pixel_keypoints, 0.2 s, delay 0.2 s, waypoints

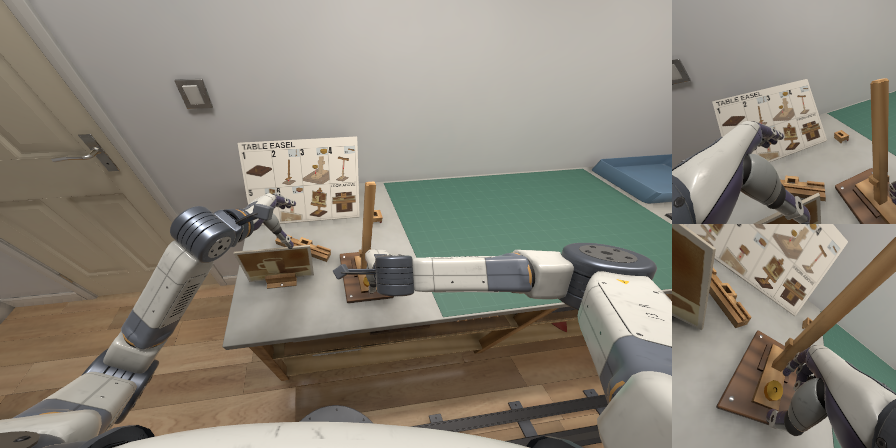R 98 154 636, 0 69 72, 3 -72 69, 36, tips 15 12 124, 15 82 125, 6 44 69, -10 41 61, -22 40 55. L -116 -3 563, 48 39 78, 8 87 -48, 96, tips 15 12 123, 21 -106 124, 4 -106 125, -13 -107 122, -28 -104 102. Base. Camera 630, 0 -69 -72

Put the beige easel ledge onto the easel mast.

R547536433541589446538566439t500501500i500499500m500499505r500500504l500500503 L417463499453528499454468499 B500500500
